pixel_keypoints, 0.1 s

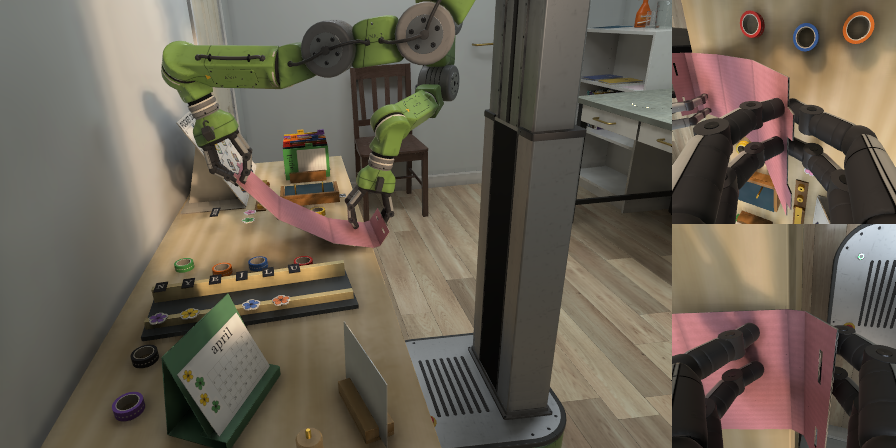R 75 -3 1216, -20 91 37, 98 16 16, 38, tips 18 -27 147, 18 27 147, -18 27 147, -18 -26 146. L -212 -105 1062, 37 84 39, -92 37 8, 0, tips 19 6 146, 18 -7 146, -18 -6 146, -18 7 146. Base. Camera 503, -7 -91 -40

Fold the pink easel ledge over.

R528430498514497501536497498t500500500i500500500m500500500r500499500 L381355501401432501410426501t500487493i500521489m500518490r500481489 B500500500
